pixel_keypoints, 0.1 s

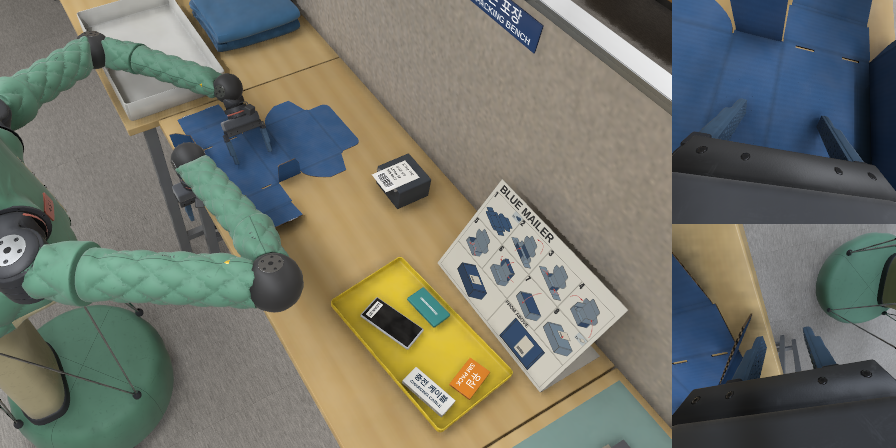R -373 -35 1751, -1 61 79, -85 41 -33, 53. L -255 -214 1928, 32 91 26, -87 39 -31, 99. Base. Camera 1421, 1 -61 -79

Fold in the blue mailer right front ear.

R365447510384481509360497509 L402344503398410503435388504 B500500500
